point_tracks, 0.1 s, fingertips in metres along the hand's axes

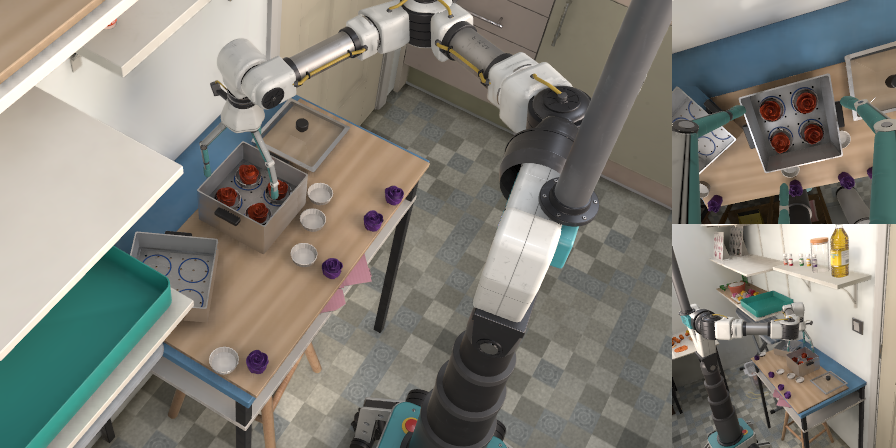R -195 -118 1929, -8 60 79, 97 -15 21, 167, tips 0 -72 199, 86 49 195, -85 49 196. Base. Camera 1640, 8 -60 -79
0: (241.7, 127.4, 1.833)
1: (197.1, 172.8, 1.909)
2: (285.2, 160.9, 1.949)
3 thumb: (0.000, -0.072, 0.199)
4 index: (0.086, 0.049, 0.195)
5 middle: (-0.085, 0.049, 0.196)
base: (0.000, 0.000, 0.000)

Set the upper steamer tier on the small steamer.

0: (241.7, 127.4, 1.833)
1: (195.0, 173.1, 1.908)
2: (287.1, 160.6, 1.949)
3 thumb: (0.000, -0.071, 0.200)
4 index: (0.092, 0.053, 0.194)
5 middle: (-0.091, 0.053, 0.195)
